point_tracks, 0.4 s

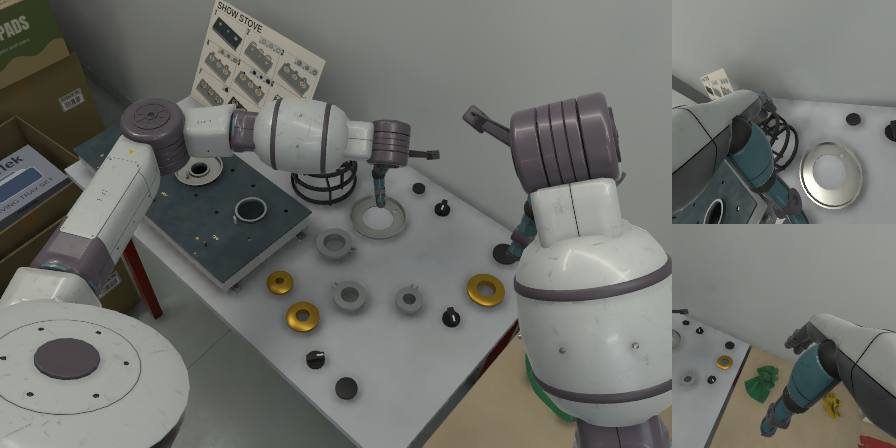R 280 -4 775, -1 62 78, 77 -49 40, 119, tips 21 -14 152, 30 130 154, 6 130 155. L 85 -117 1404, -9 59 80, 14 81 -57, 119, tips 22 38 135, 30 -154 136, 6 -154 137. Base. Camera 1183, 1 -62 -78
0: (584.0, 153.9, 0.681)
1: (517.5, 247.6, 0.747)
2: (585.5, 194.7, 0.803)
3: (0.021, -0.014, 0.152)
4: (0.030, 0.130, 0.154)
5: (0.006, 0.130, 0.155)
10: (379.4, 136.5, 1.308)
11: (377.0, 196.0, 1.364)
12: (366.5, 150.8, 1.444)
13: (0.022, 0.038, 0.135)
14: (0.030, -0.154, 0.136)
15: (0.006, -0.154, 0.137)
base: (0.000, 0.000, 0.000)

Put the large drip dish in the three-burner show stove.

0: (583.8, 154.1, 0.681)
1: (517.3, 247.7, 0.748)
2: (585.2, 194.8, 0.803)
10: (387.9, 168.1, 1.378)
11: (386.7, 223.1, 1.436)
12: (373.2, 178.8, 1.514)
13: (0.022, 0.038, 0.134)
